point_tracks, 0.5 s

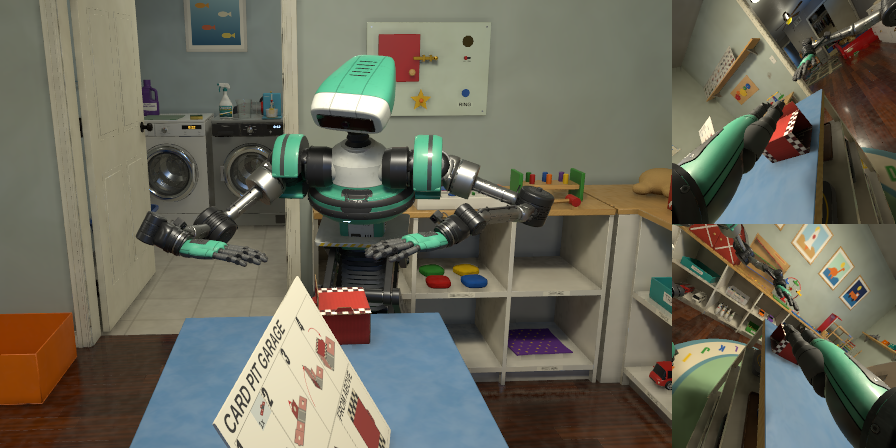R -248 136 1536, 44 88 16, 88 -40 -25, 30, tips 55 104 74, 27 144 96, 5 153 102, -18 145 98, -40 123 85. L 145 121 1533, -44 90 4, 80 37 47, 29, tips 55 -104 75, 27 -143 97, 4 -153 102, -18 -145 97, -39 -121 88. Camera 1366, 0 -97 -26
0: (205.5, 236.0, 1.516)
1: (220.9, 284.7, 1.542)
2: (238.7, 276.8, 1.530)
3: (0.055, 0.104, 0.074)
4: (0.027, 0.144, 0.096)
5: (0.005, 0.153, 0.102)
6: (-0.018, 0.145, 0.098)
7: (-0.040, 0.123, 0.085)
10: (419.6, 228.9, 1.528)
11: (404.8, 278.2, 1.544)
12: (388.9, 271.2, 1.521)
13: (0.055, -0.104, 0.075)
14: (0.027, -0.143, 0.097)
15: (0.004, -0.153, 0.102)
16: (-0.018, -0.145, 0.097)
17: (-0.039, -0.121, 0.088)

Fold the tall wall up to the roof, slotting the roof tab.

0: (205.9, 235.5, 1.517)
1: (221.2, 284.2, 1.543)
2: (239.1, 276.2, 1.531)
6: (-0.017, 0.145, 0.097)
7: (-0.040, 0.122, 0.085)
10: (420.3, 228.0, 1.529)
11: (405.4, 277.2, 1.545)
12: (389.6, 270.3, 1.522)
15: (0.004, -0.152, 0.102)
16: (-0.018, -0.144, 0.097)
17: (-0.040, -0.123, 0.085)
